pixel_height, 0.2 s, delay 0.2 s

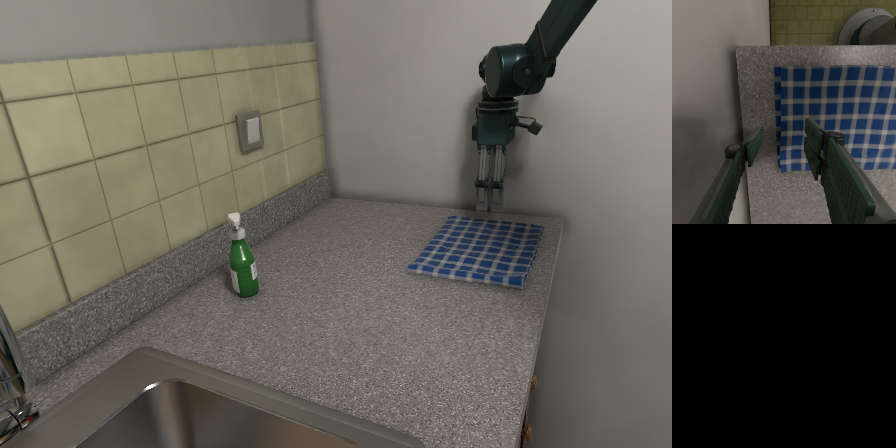R 359 381 1076, 0 100 -1, -50 -2 -86, 70. Camera 454, -3 36 93, 100 8 0

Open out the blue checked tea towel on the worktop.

R492199066502500499500
